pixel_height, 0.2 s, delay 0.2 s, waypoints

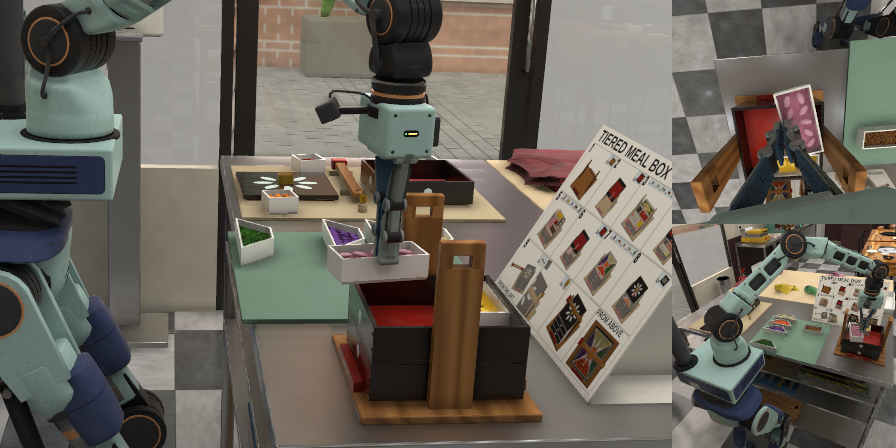R 82 407 1300, -1 100 1, -33 -1 95, 2. Base. Camera 578, 1 28 96, 100 -5 0

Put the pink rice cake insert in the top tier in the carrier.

R413249163499522500498 B500500500
